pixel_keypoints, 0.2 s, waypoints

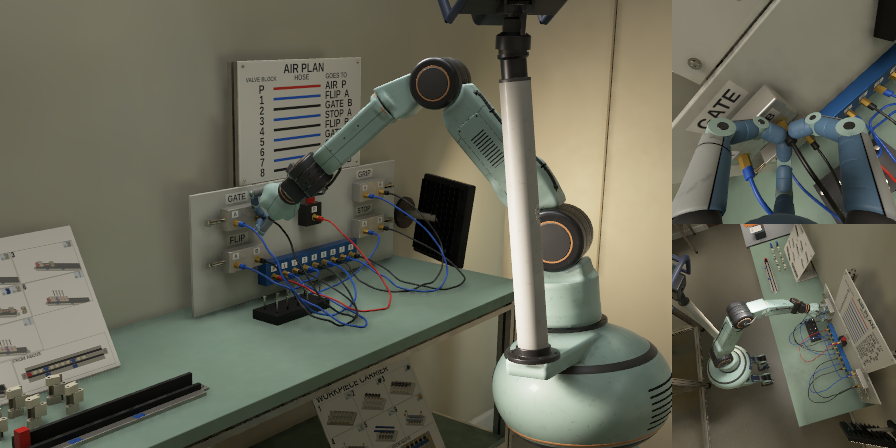R -180 -13 2118, -50 37 78, 61 80 1, 6, tips 0 -6 126, 11 7 130, -12 7 130. Base. Camera 659, 1 -98 -21

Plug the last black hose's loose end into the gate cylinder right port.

R446462501420485501426495501t500505497i480487484m521489484 B500500500
